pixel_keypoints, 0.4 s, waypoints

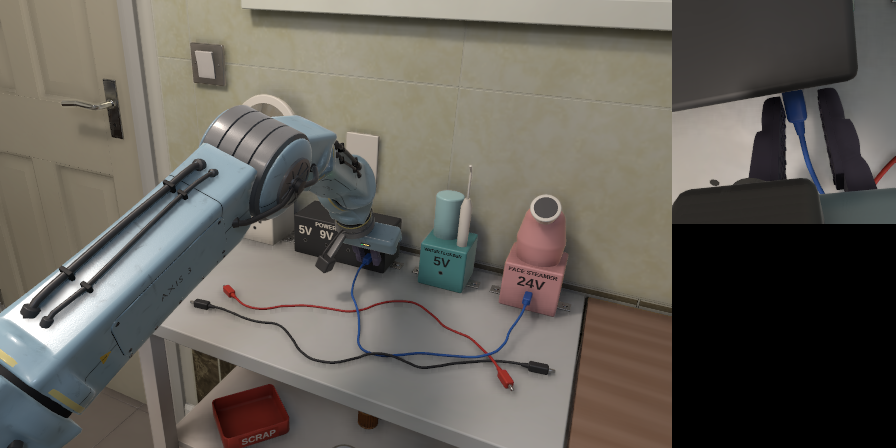R 51 59 1022, 18 64 74, 90 20 -40, 22. Base. Camera 522, 2 -91 -42

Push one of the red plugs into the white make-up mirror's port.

R513475474509536477530541481 B500500500
